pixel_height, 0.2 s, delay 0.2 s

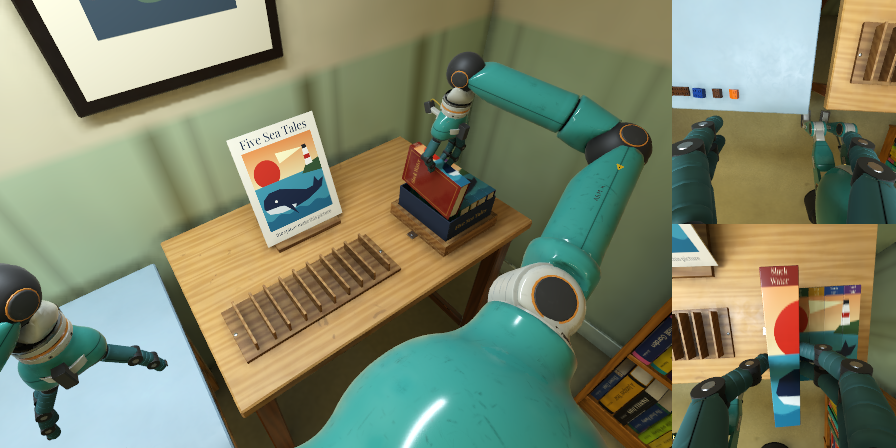R 217 559 761, -7 99 10, 83 0 56, 26, tips 0 -22 145, 12 21 147, -12 21 146. L -361 543 224, 0 100 0, 83 0 56, 126, tips 0 75 145, 12 -74 147, -12 -74 147. Base. Camera 783, -4 70 71, 100 5 0

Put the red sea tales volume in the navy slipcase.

R438171201499501498485t500524489i500480493m500481493 L105391240 B500500500
